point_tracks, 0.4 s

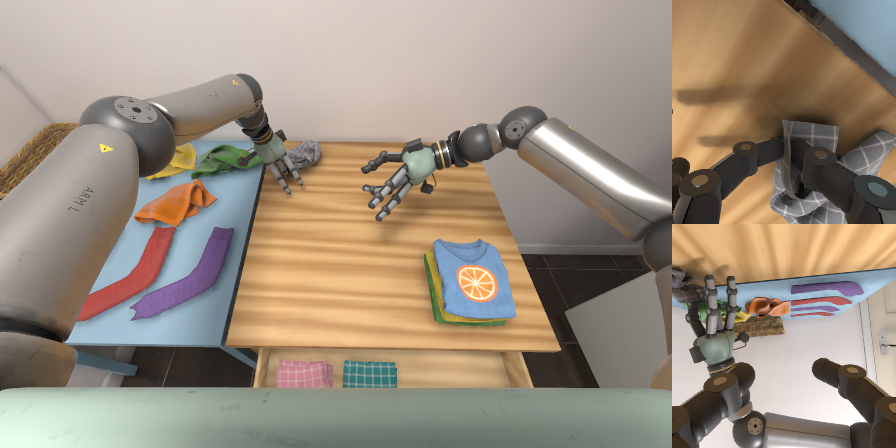R 76 -107 636, -90 24 35, -2 81 -59, 40, tips 0 -30 145, 23 102 129, 0 28 147, -23 103 129. L -168 -173 858, 18 40 90, -51 -74 43, 0, tips 0 10 144, 23 -82 143, 0 -7 145, -23 -77 145. Base. Head 0 54. Camera 1444, 0 -58 -82
0: (420.4, 160.5, 0.594)
1: (367.3, 168.1, 0.654)
2: (368.7, 186.5, 0.618)
3: (0.000, -0.030, 0.145)
4: (0.023, 0.102, 0.129)
5: (0.000, 0.028, 0.147)
6: (-0.023, 0.103, 0.129)
10: (266.0, 142.5, 0.750)
11: (280.1, 165.8, 0.862)
12: (282.8, 170.0, 0.854)
13: (0.000, 0.010, 0.144)
14: (0.023, -0.082, 0.143)
15: (0.000, -0.007, 0.145)
16: (-0.023, -0.077, 0.145)
base: (0.000, 0.000, 0.000)
head: (0.001, 0.950)

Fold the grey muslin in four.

0: (420.5, 160.6, 0.593)
1: (367.3, 168.2, 0.653)
2: (368.7, 186.6, 0.618)
4: (0.023, 0.103, 0.129)
6: (-0.023, 0.102, 0.130)
10: (264.2, 135.3, 0.705)
11: (279.5, 161.7, 0.816)
12: (281.9, 166.3, 0.807)
13: (0.000, 0.009, 0.144)
14: (0.023, -0.085, 0.141)
15: (0.000, -0.005, 0.145)
16: (-0.023, -0.086, 0.141)
head: (0.003, 0.950)
